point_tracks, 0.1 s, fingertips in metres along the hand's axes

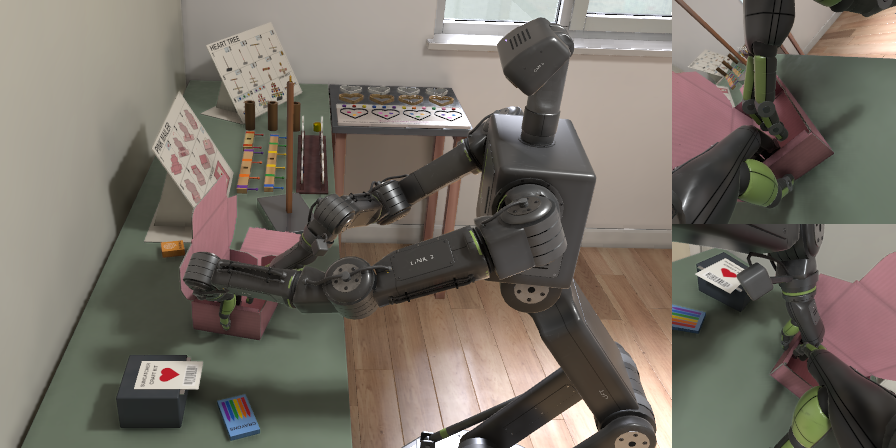R -97 168 1506, 6 92 38, -99 1 11, 96, tips 15 -37 106, 21 129 107, 4 130 108, -12 131 105, -31 125 84. L -229 210 1537, -10 86 51, -21 48 -85, 4, tips 15 -40 122, 20 -59 124, 4 -60 123, -12 -60 121, -27 -60 109. Base. Camera 1755, 4 -87 -49
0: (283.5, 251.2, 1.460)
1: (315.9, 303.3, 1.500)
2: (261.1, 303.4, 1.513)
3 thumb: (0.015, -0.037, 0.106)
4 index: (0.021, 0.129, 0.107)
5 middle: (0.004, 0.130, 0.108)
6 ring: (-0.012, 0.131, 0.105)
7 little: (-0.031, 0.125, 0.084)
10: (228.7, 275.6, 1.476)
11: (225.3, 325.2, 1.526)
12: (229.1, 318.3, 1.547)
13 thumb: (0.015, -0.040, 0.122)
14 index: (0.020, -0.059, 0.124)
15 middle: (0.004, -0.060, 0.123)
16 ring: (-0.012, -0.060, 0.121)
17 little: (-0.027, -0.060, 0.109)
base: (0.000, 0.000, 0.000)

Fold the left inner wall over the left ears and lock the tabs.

0: (282.6, 257.3, 1.466)
1: (315.0, 308.9, 1.506)
2: (260.2, 309.5, 1.518)
6 ring: (-0.012, 0.130, 0.105)
7 little: (-0.030, 0.125, 0.084)
10: (228.9, 278.0, 1.477)
11: (225.8, 327.2, 1.529)
12: (229.0, 321.4, 1.546)
13 thumb: (0.015, -0.051, 0.118)
14 index: (0.020, -0.051, 0.122)
15 middle: (0.004, -0.056, 0.121)
16 ring: (-0.012, -0.058, 0.120)
